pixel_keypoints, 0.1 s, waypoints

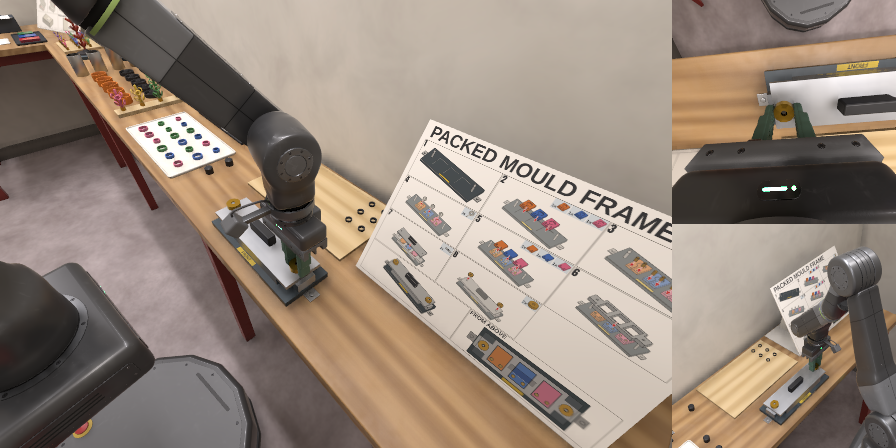R -69 70 535, -2 72 70, -67 -52 52, 27. Camera 482, 2 -72 -69

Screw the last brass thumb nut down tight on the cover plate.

R456482499465562513458552486
